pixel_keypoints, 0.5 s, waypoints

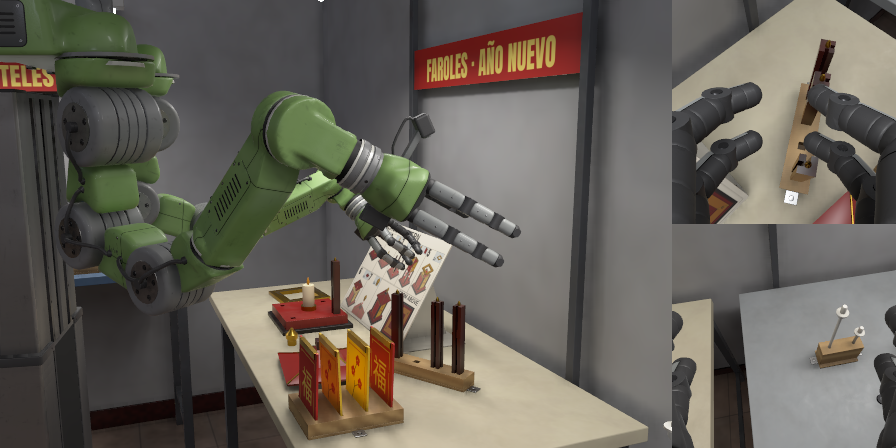R 169 10 767, 86 46 21, 15 16 -98, 126, tips 18 -74 147, 18 74 147, -18 74 147, -18 -74 147. L 165 75 1442, 69 68 -24, -46 16 -87, 29, tips 18 23 147, 18 -22 147, -18 -23 146, -18 23 147. Base. Camera 576, -2 -99 -17

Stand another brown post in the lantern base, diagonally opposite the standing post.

R554440500i500500500m500500500 L559514465589576454600569452t500500500i500500500m500500500r500500500 B500500500
